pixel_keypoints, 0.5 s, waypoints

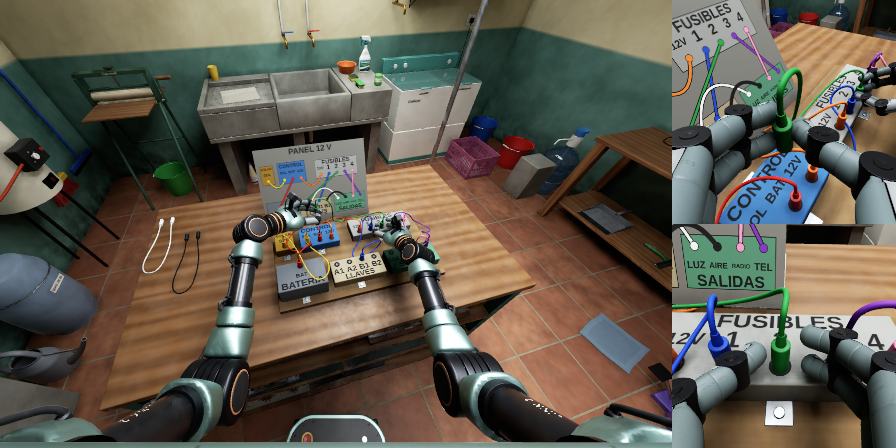R 174 1 893, -22 -38 90, 96 -25 13, 23, tips 0 -21 145, 12 19 146, -12 20 146. L -64 -46 768, 60 -28 75, 74 56 -38, 6, tips 0 12 145, 12 -11 146, -12 -12 146. Base. Head 0 48. Camera 746, 0 -67 -74

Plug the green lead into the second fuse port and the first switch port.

R577516361551496379566490381t500499500i500502500m500501500 L450492500481479501477474497t500483492i500515493m500514494 B500500500
